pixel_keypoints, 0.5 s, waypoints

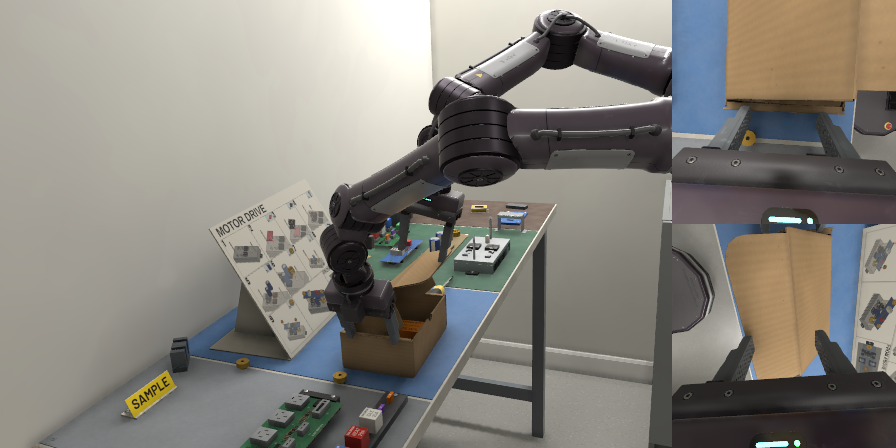R 163 47 1251, -11 92 36, -89 -26 38, 70. L 65 197 1194, 25 76 60, 89 5 -45, 75. Base. Camera 616, -8 -96 -28

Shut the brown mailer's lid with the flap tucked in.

R596447500607547501563526500 L520599502560674502512663501 B501500500
